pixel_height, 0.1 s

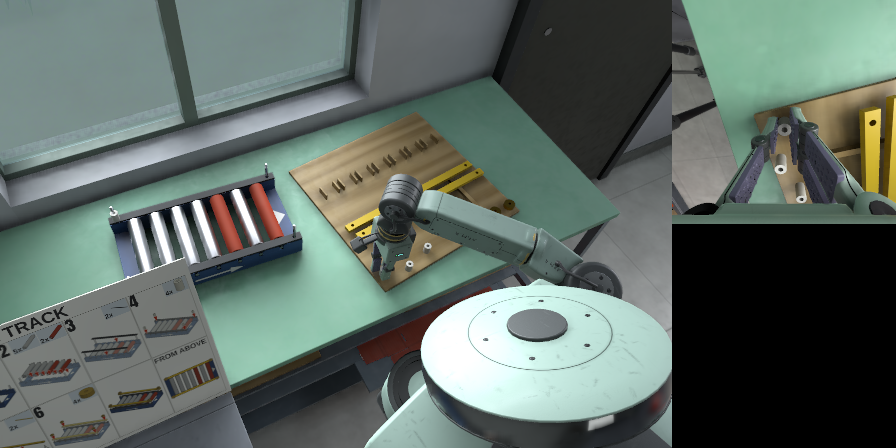R 159 1051 634, -1 100 0, -33 0 94, 14. Base. Camera 1083, 4 81 58, 100 -5 0

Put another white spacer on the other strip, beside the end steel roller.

R383267038500500500494 B500500500
